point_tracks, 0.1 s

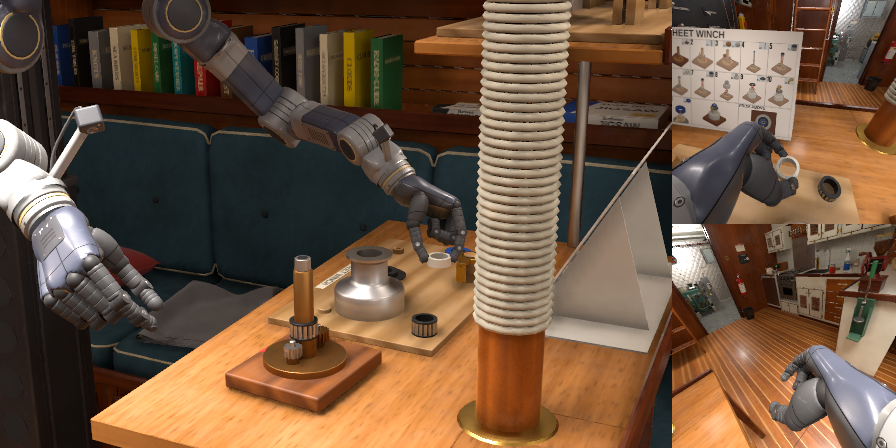R -189 87 942, 71 65 25, 6 30 -95, 20, tips 15 23 124, 15 71 125, 6 43 74, -10 41 66, -21 39 59. L 162 47 1455, 1 94 -35, -100 2 1, 18, tips 15 -23 124, 15 -68 125, 7 -45 63, -10 -41 57, -22 -41 51. Base. Camera 1440, -1 -96 -29
0: (53.7, 231.6, 0.913)
1: (150.0, 301.6, 0.961)
2: (144.8, 316.8, 0.923)
3: (0.015, 0.023, 0.124)
4: (0.015, 0.071, 0.125)
5: (0.006, 0.043, 0.074)
6: (-0.010, 0.041, 0.066)
7: (-0.021, 0.039, 0.059)
10: (434.7, 182.2, 1.496)
11: (426.3, 253.4, 1.455)
12: (450.8, 253.0, 1.454)
13: (0.015, -0.023, 0.124)
14: (0.015, -0.068, 0.125)
15: (0.007, -0.045, 0.063)
16: (-0.010, -0.041, 0.057)
17: (-0.022, -0.041, 0.051)
base: (0.000, 0.000, 0.000)

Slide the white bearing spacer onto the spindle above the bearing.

0: (53.7, 231.7, 0.912)
1: (150.0, 301.8, 0.961)
2: (144.7, 316.9, 0.923)
5: (0.006, 0.044, 0.075)
6: (-0.010, 0.040, 0.065)
7: (-0.021, 0.039, 0.060)
10: (423.4, 159.3, 1.456)
11: (414.2, 231.6, 1.416)
12: (429.6, 231.8, 1.414)
13: (0.016, -0.040, 0.120)
14: (0.017, -0.052, 0.121)
16: (-0.011, -0.042, 0.057)
17: (-0.022, -0.042, 0.050)
